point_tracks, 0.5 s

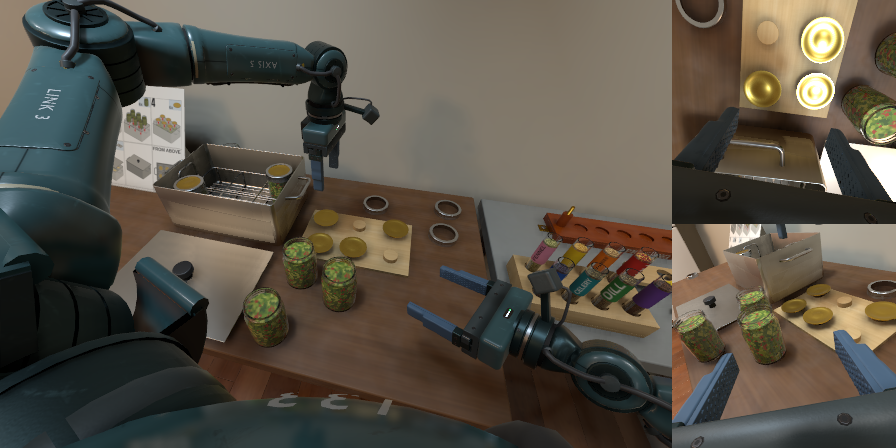R 154 107 448, -69 -27 67, 70 -48 53, 88. L -20 -109 605, 0 72 69, -33 65 -68, 80. Base. Head 33 43. Camera 519, 0 -73 -68
0: (516.1, 329.8, 0.367)
1: (412.7, 312.2, 0.419)
2: (448.0, 270.9, 0.476)
10: (324.3, 117.4, 0.522)
11: (316.9, 185.2, 0.571)
12: (333.5, 160.6, 0.639)
base: (0.000, 0.000, 0.000)
head: (0.583, 0.750)

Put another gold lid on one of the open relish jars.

0: (515.5, 329.7, 0.368)
1: (412.3, 312.1, 0.419)
2: (447.6, 270.9, 0.476)
10: (364.2, 176.8, 0.530)
11: (363.7, 240.3, 0.575)
12: (357.5, 207.9, 0.649)
head: (0.580, 0.750)
